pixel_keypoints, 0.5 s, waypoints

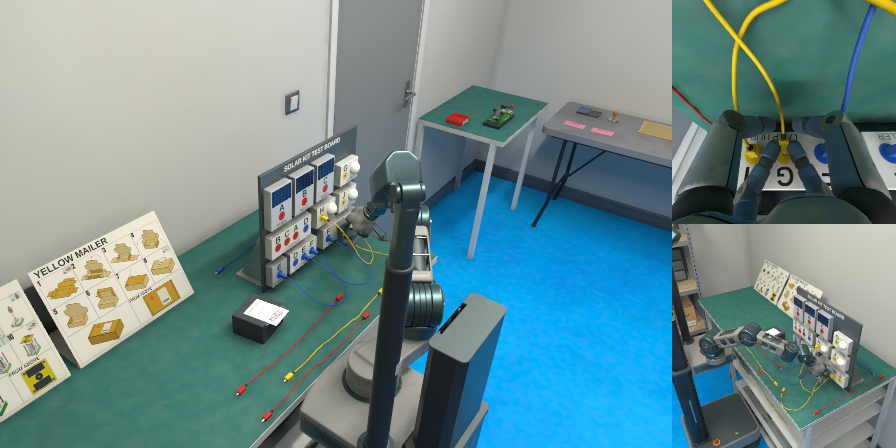R 35 43 2087, -51 49 71, -86 -25 -45, 28, tips 0 -28 157, 28 0 158, 0 18 158, -19 0 158. Base. Camera 1214, 4 -84 -53

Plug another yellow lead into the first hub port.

R526494499510515498503511501t500500500i500500501m500492499r509500498 B500500500
